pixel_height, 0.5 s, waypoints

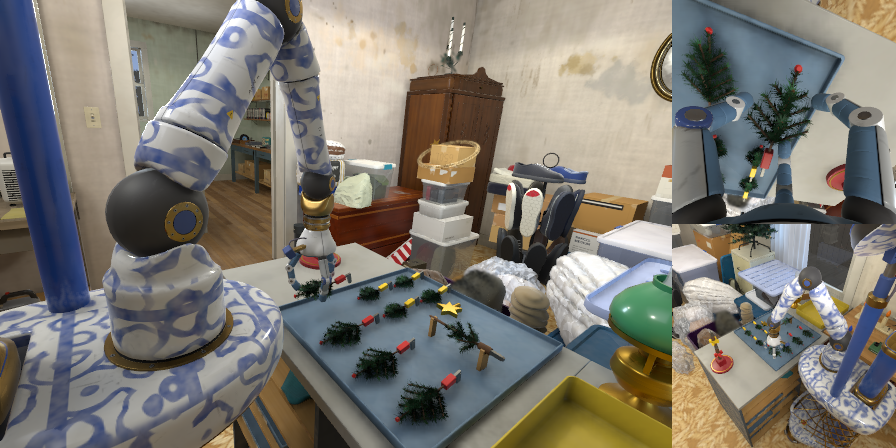R -31 375 706, 1 100 0, -40 0 91, 75, tips 0 -47 146, 37 22 146, -40 24 147. Base. Camera 456, 1 29 96, 100 -5 0

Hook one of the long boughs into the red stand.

R315278100500500500485t500507499i493496499m508495499 B500500500
